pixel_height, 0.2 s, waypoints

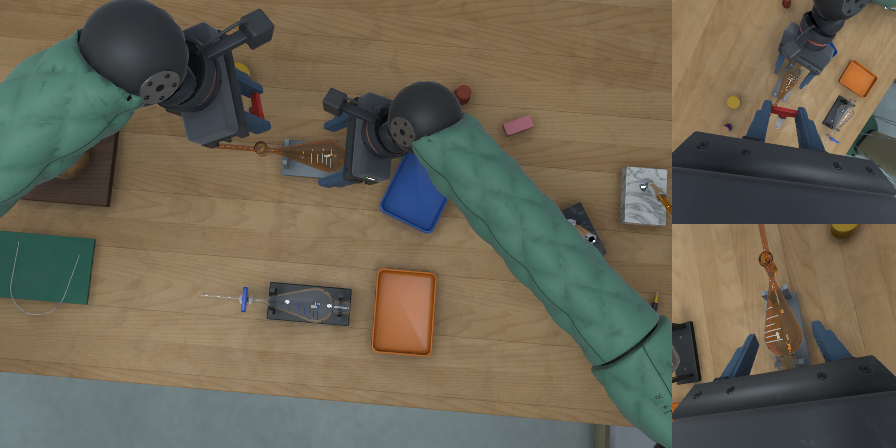R -8 920 201, -55 84 -2, 9 8 99, 76. L -93 714 210, 37 93 5, 22 -3 -98, 34. Camera 971, 0 99 11, 100 0 0

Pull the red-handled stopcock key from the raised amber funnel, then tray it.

R340149087500500500504 L253107258500500500490
